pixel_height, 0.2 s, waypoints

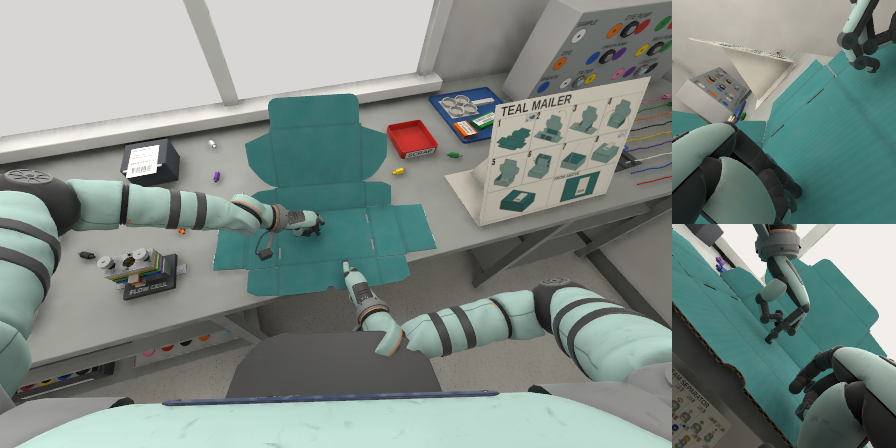R 31 600 217, -13 89 44, -25 -46 85, 32, tips 13 9 91, 13 70 92, 5 37 63. L -51 586 342, 27 96 11, -90 29 -34, 0, tips 17 -37 68, 14 -43 105, 5 -37 63. Base. Head -1 55. Camera 598, 0 84 54, 100 0 0

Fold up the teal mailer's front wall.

R347276000500500501501t500500500i500500500m500499499 L315234002500500502500t500500500i499500499m500500500 B500500500
